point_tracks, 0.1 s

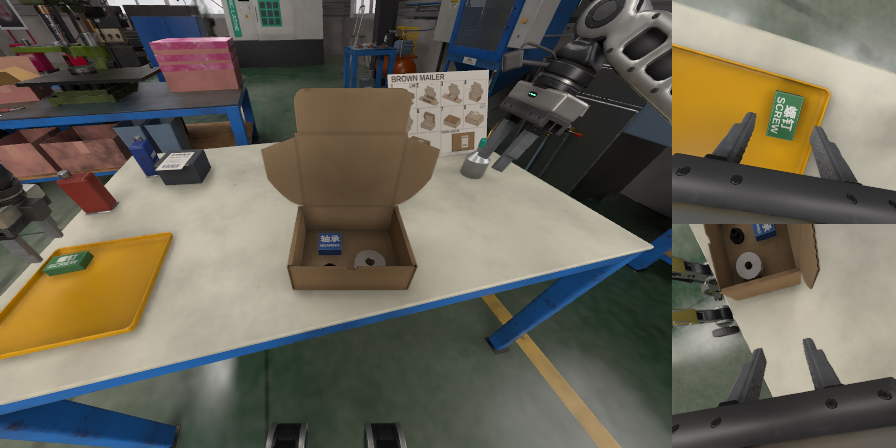R 306 -129 435, -34 71 62, 0 -66 75, 45. L -640 45 490, -17 75 63, -28 -65 70, 65. Base. Head 0 43. Camera 451, 0 -73 -68
0: (550.0, 90.4, 0.361)
1: (501.6, 164.4, 0.411)
2: (483.9, 149.9, 0.460)
10: (0.0, 198.6, 0.414)
11: (54.5, 230.6, 0.520)
12: (29.6, 258.6, 0.460)
base: (0.000, 0.000, 0.000)
head: (-0.001, 0.749)

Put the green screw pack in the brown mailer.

0: (549.8, 90.4, 0.361)
1: (501.6, 164.4, 0.411)
2: (483.7, 149.8, 0.460)
10: (14.7, 207.0, 0.432)
11: (63.5, 236.2, 0.537)
12: (40.8, 263.9, 0.478)
head: (0.001, 0.748)
